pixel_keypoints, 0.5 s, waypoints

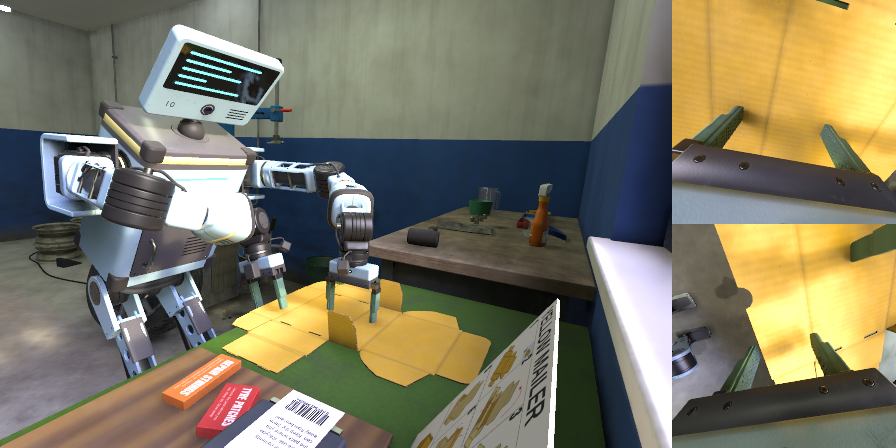R -162 201 896, 24 97 -1, 81 -20 -55, 71. L 37 211 878, -5 98 18, -84 -13 52, 108. Base. Camera 375, 5 -98 -18

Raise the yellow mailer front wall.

R427527484430600476451594487 L516567503490626506537649502 B500500500
